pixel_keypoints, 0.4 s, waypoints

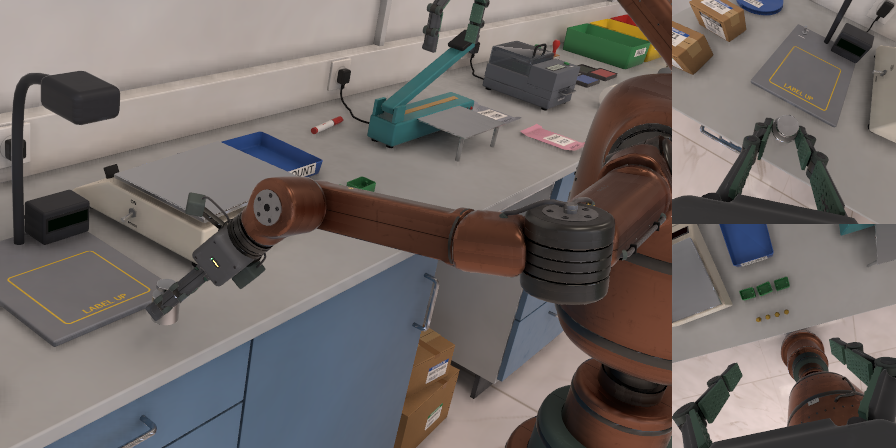R 217 -337 1619, -15 88 45, 63 -26 73, 138. L -244 111 1258, -67 51 54, 41 -36 84, 40. Camera 781, 15 -88 -45

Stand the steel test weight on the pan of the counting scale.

R626143500590241500634227500 L396447503350507489343515516
